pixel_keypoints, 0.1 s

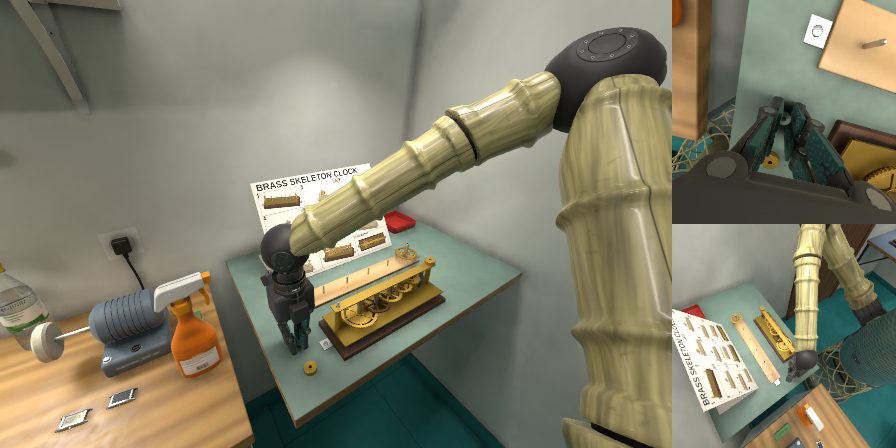R -88 247 570, 0 89 46, 85 -24 47, 13. Base. Camera 1350, 0 -89 -46

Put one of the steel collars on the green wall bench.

R454607499450675494468662503 B500500500
